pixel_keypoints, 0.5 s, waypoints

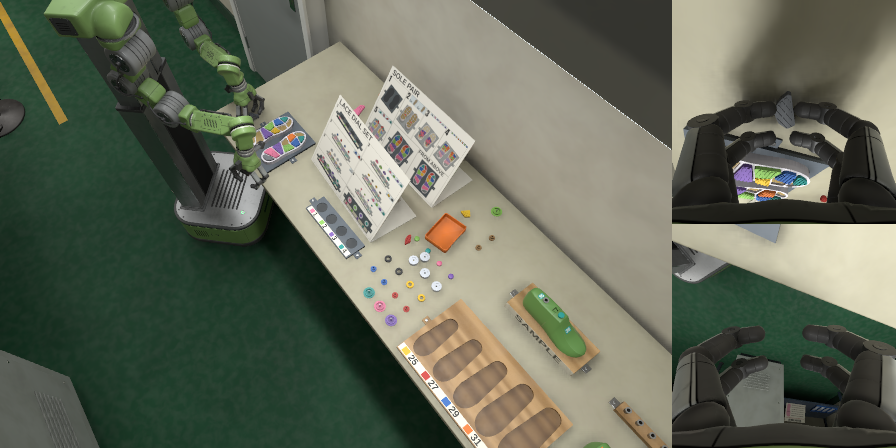R -308 -152 1850, -3 61 79, 84 45 -32, 36, tips 18 -26 131, 18 26 131, -18 26 130, -18 -26 131. L -328 -436 2071, 25 55 80, 52 -77 37, 17, tips 18 17 131, 18 -15 131, -18 -16 131, -18 14 131. Base. Camera 1593, -8 -47 -88

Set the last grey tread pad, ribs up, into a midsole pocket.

R411400500407430501421442499t500499500i500500500m500500500r500500500 L407305501420335500417341502t500499499i500503499m500509500r500491500
